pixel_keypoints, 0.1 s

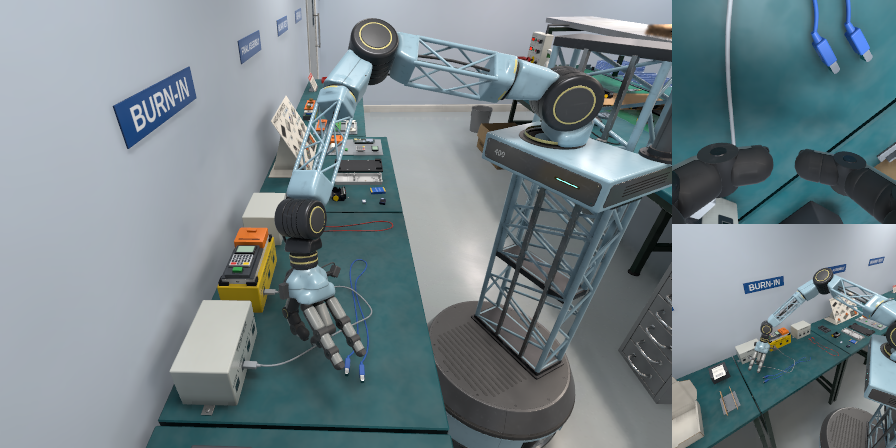R -58 259 827, 5 98 21, 68 12 -72, 15, tips 0 -20 158, 30 125 157, 0 18 160, -30 125 157. Base. Camera 756, -2 -84 -55

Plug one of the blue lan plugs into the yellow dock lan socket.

R477595504475665508489672508t500500500i500500500m500500500r500500500 B500500500
